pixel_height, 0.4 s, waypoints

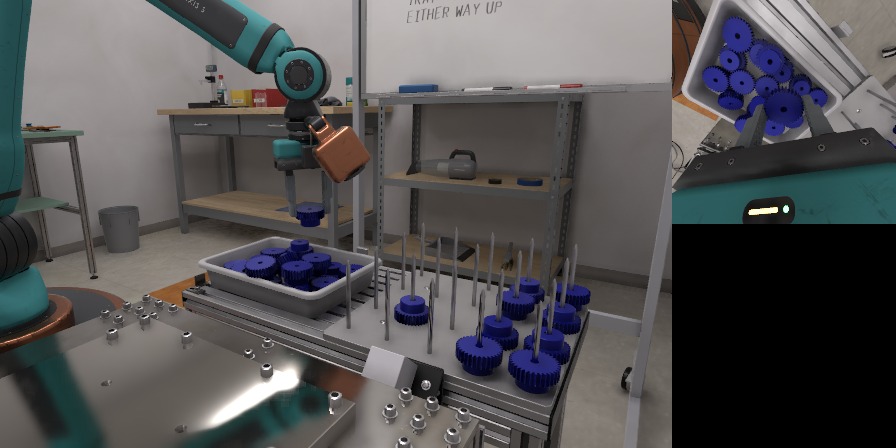R -49 172 787, 1 100 2, 96 -2 28, 50. Camera 300, 0 25 97, 100 1 0

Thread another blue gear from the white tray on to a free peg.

R352198147499479500492
